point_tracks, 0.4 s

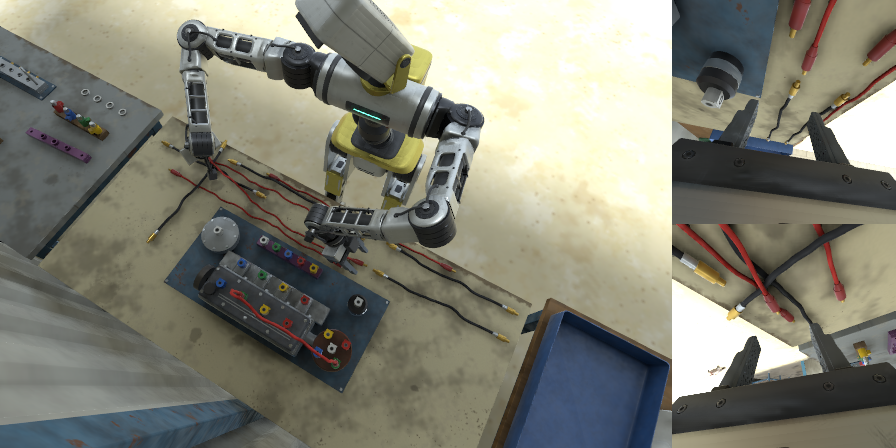R -432 -230 1255, -35 -8 93, -78 58 -24, 60. L 62 101 1117, 50 55 67, 44 -83 35, 60. Base. Camera 1176, 1 -38 -92
0: (199.9, 146.7, 1.143)
1: (209.6, 143.6, 1.264)
2: (187.7, 157.1, 1.245)
10: (336.0, 236.5, 1.036)
11: (363.0, 246.9, 1.131)
12: (351.0, 271.2, 1.103)
base: (0.000, 0.000, 0.000)

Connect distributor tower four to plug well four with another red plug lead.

0: (203.1, 143.7, 1.189)
1: (208.5, 137.5, 1.306)
2: (187.7, 150.9, 1.285)
10: (333.4, 229.1, 1.086)
11: (363.2, 242.4, 1.168)
12: (349.6, 264.8, 1.141)
